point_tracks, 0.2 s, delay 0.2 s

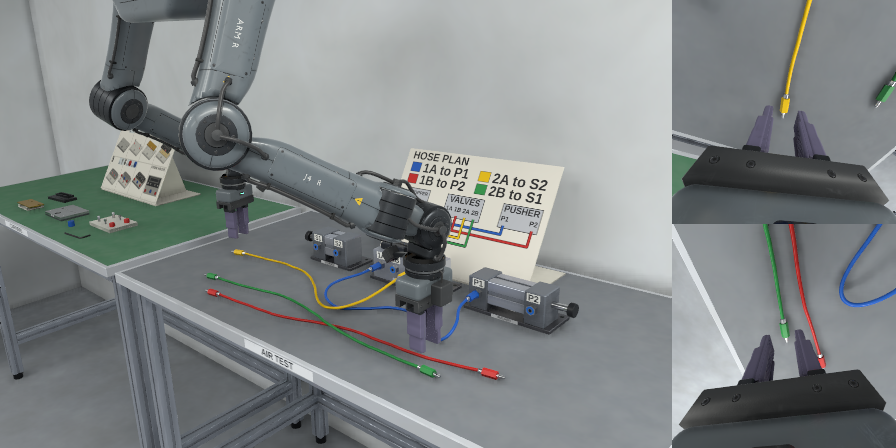R 152 197 1086, 5 95 31, 71 -25 66, 31. L -262 19 1708, 5 95 30, -54 28 -80, 31. Base. Camera 591, -5 -95 -30
0: (423.4, 273.1, 1.049)
1: (414.7, 343.9, 1.069)
2: (433.4, 332.7, 1.103)
10: (233.1, 187.0, 1.671)
11: (231.1, 233.1, 1.687)
12: (243.7, 227.5, 1.728)
base: (0.000, 0.000, 0.000)

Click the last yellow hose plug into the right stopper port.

0: (423.5, 272.9, 1.049)
1: (414.8, 343.6, 1.069)
2: (433.4, 332.5, 1.103)
10: (233.4, 199.0, 1.680)
11: (231.7, 244.8, 1.695)
12: (243.6, 238.9, 1.737)
